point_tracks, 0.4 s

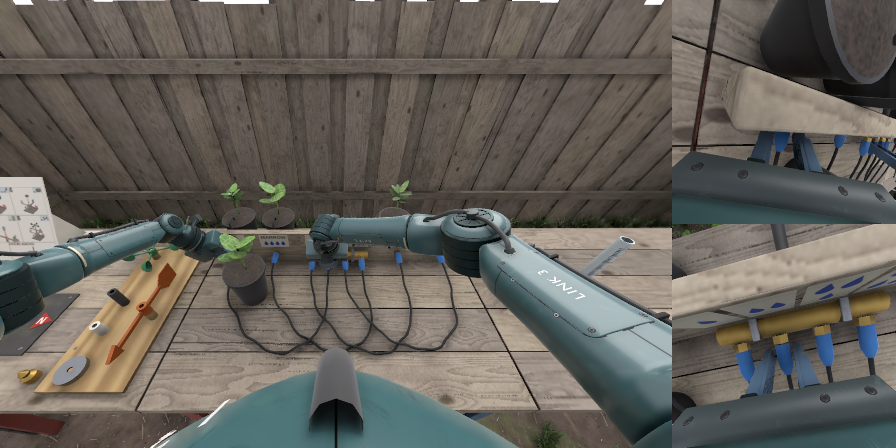R -23 125 703, 1 53 85, 100 -1 0, 26. L -334 106 725, 46 46 76, 88 -36 -31, 25. Base. Head 0 41. Camera 608, 0 -75 -66
0: (325.9, 245.8, 0.602)
1: (320.3, 262.8, 0.704)
2: (334.8, 262.7, 0.703)
10: (197.5, 241.1, 0.633)
11: (237.0, 253.5, 0.717)
12: (226.8, 257.8, 0.732)
base: (0.000, 0.000, 0.000)
head: (0.000, 0.721)

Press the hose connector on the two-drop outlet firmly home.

0: (326.1, 245.5, 0.598)
1: (319.3, 262.6, 0.700)
2: (336.1, 262.5, 0.700)
10: (196.3, 241.0, 0.630)
11: (237.0, 253.1, 0.714)
12: (225.0, 258.2, 0.730)
